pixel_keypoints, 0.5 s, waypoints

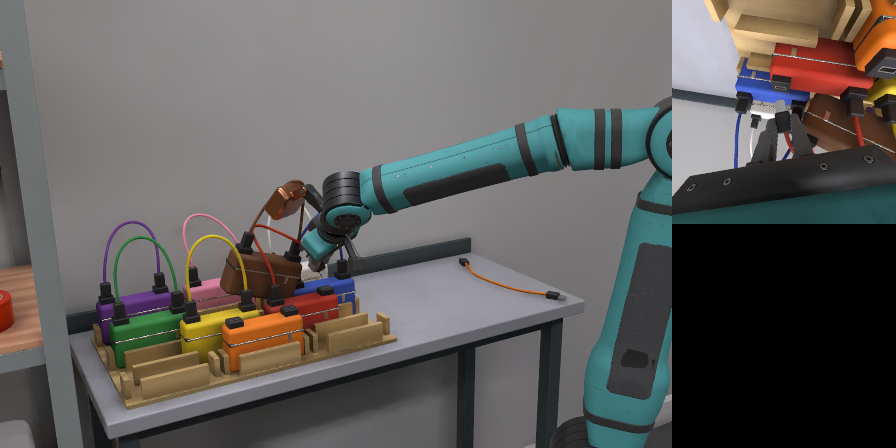R -34 74 1517, -24 52 82, -72 48 -51, 19. Base. Camera 645, -3 -96 -27

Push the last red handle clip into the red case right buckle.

R512545499493562501484565509 B500500500
